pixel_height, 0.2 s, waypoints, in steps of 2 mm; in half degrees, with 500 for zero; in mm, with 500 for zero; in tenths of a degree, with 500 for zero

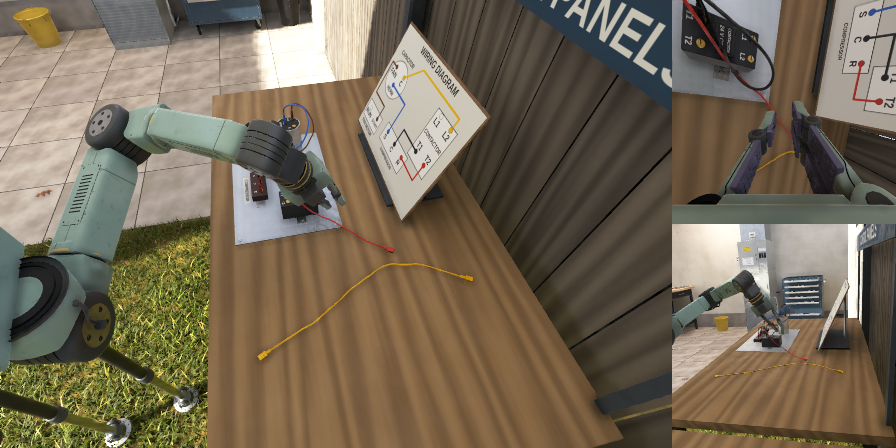R -14 543 495, 38 85 37, 81 -50 31, 19. Base. Camera 1522, 0 79 62, 100 1 0

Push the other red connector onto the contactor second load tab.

R350211481476473497500 B500500500
